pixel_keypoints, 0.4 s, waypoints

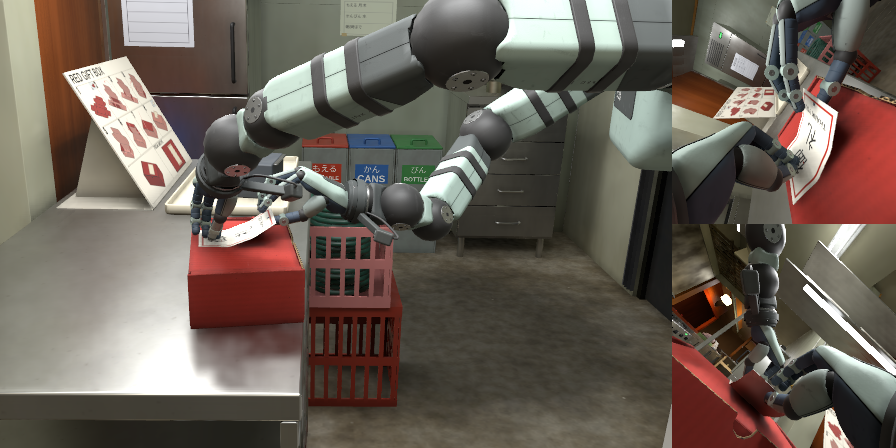R -97 -19 950, -87 48 -5, -45 -84 -32, 11, tips 13 25 104, 17 48 106, 4 50 104, -11 45 101. L -173 11 937, -25 86 45, 24 51 -83, 0, tips 11 -35 102, 19 -40 105, 3 -42 105, -11 -42 102. Base. Camera 1244, 2 -95 -31

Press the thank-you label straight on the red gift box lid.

R505419500438497502425463499t499494500i500505499m500502501r500507501 L392400501379521499377508503t501496499i500499500m500501500r500500500 B500500500
